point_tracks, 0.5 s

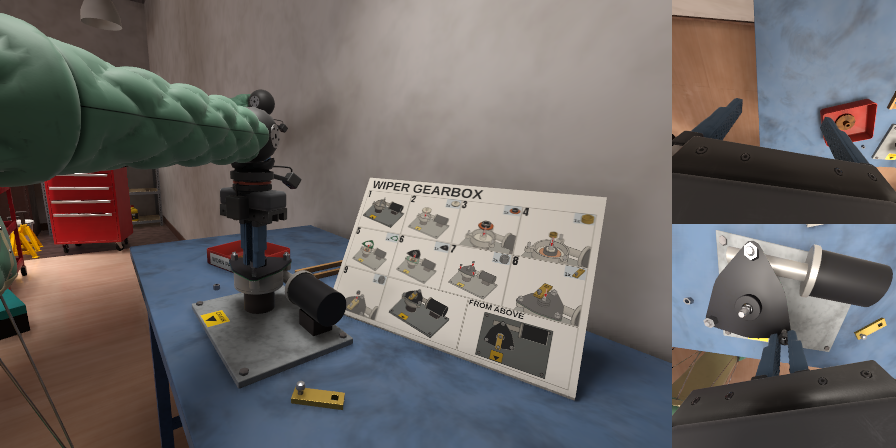R -143 60 575, -3 98 22, 86 14 -49, 12. L -261 -209 1167, -3 98 22, 44 21 -87, 110. Camera 1183, 3 -98 -22
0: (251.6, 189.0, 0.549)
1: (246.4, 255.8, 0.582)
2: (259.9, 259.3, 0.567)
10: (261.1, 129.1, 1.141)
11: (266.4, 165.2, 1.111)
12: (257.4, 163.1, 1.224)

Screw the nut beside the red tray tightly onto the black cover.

0: (251.4, 196.9, 0.551)
1: (247.2, 263.1, 0.584)
2: (258.6, 266.3, 0.570)
10: (261.1, 129.1, 1.141)
11: (266.4, 165.2, 1.111)
12: (257.4, 163.2, 1.224)
